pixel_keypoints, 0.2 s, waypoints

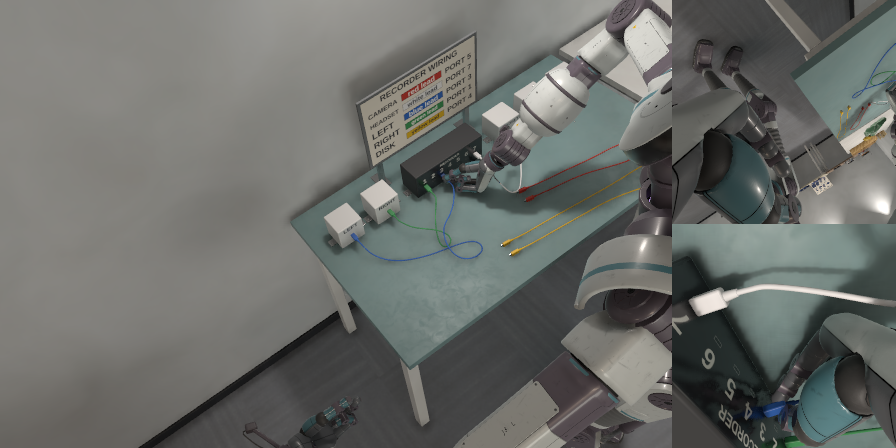R 360 -147 1951, -87 1 49, 34 73 60, 0, tips 14 53 151, 28 72 157, 9 55 79. L 32 411 1396, 69 -71 -16, -50 -30 -82, 11, tips 21 -36 153, 23 -80 155, 9 -54 93. Base. Camera 1560, -19 -59 -79

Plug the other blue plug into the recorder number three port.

R648427501610425499613436502t509514495i500475490m500500500 L477817500511766502515767498t500499500m500500500 B500500500
